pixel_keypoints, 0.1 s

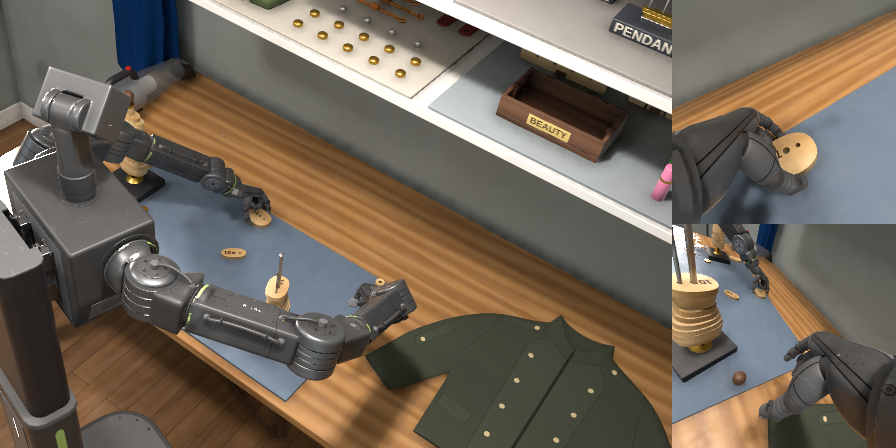R 48 203 1844, -35 67 65, -2 -70 71, 45, tips 13 0 105, 13 78 106, 6 36 62, -8 34 55, -18 33 50. L -216 -21 2251, 19 87 46, -68 45 -57, 38, tips 14 -4 104, 13 -74 105, 5 -36 62, -8 -34 55, -18 -33 50. Base. Camera 1596, 11 -71 -70

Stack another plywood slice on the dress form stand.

R540582500521646502519617499t500500500i500500500m500501499r500500499l500500500 L412431501417492503427483498t500482499i501517499m500500497r500500498l501500498 B500500500
